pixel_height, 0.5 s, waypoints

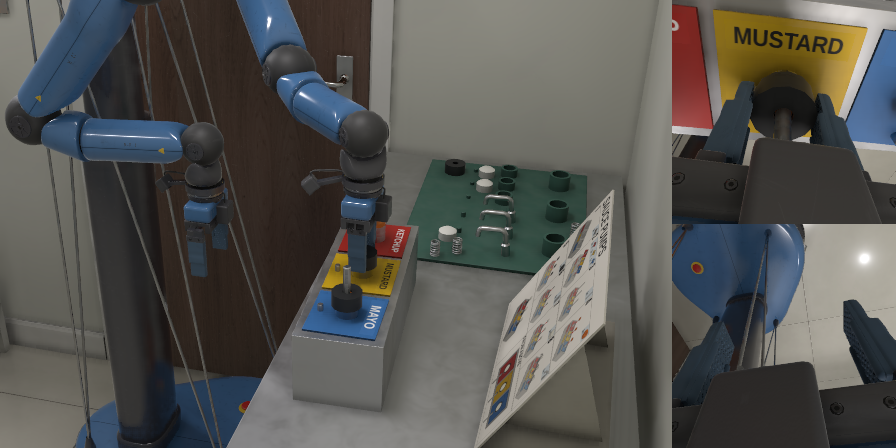R -228 833 1440, 0 100 0, -25 0 -97, 94. L 49 762 1318, 1 100 0, -29 0 -96, 49. Base. Camera 925, 0 47 88, 100 -1 0

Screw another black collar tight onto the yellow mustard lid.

R209255092 L361256162500622500491 B500500500
